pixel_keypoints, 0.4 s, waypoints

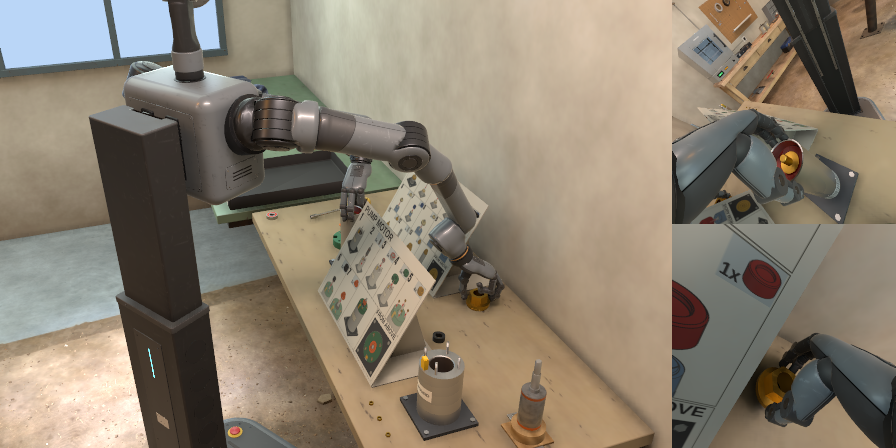R 387 192 1812, 1 88 47, 100 -3 4, 57, tips 17 11 124, 27 83 125, 6 84 124, -13 40 67. L 44 -40 1915, 2 88 47, 24 -47 85, 64, tips 16 -7 124, 27 -87 125, 6 -87 125, -14 -43 56. Base. Camera 1857, -2 -88 -48

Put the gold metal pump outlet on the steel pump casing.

R644547500624604500655602500t500500500i500499500m500501500r500501500 L514421500510467502519489497t501505500i500495500m500493500r500503509 B500500500
